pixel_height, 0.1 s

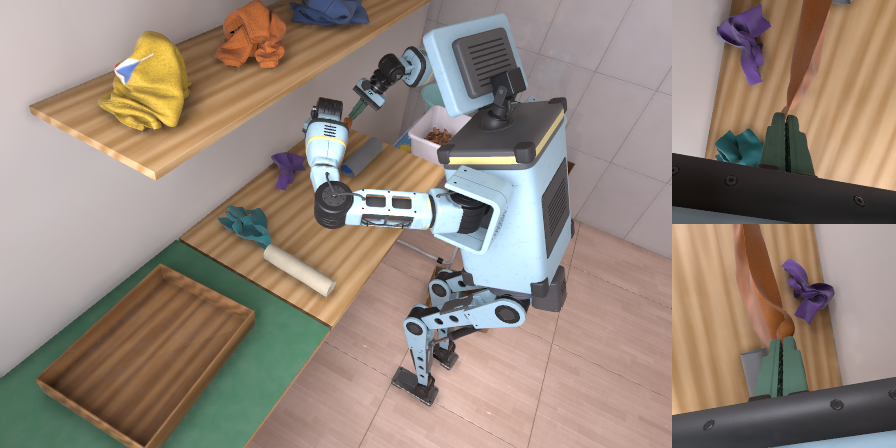R 148 851 1430, -50 86 -7, -78 -42 46, 2. L 27 874 1238, -11 92 38, 83 29 -47, 2. Base. Camera 1149, 7 69 72, 99 -10 0

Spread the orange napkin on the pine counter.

R347115288498499500498 L310146278495498513498
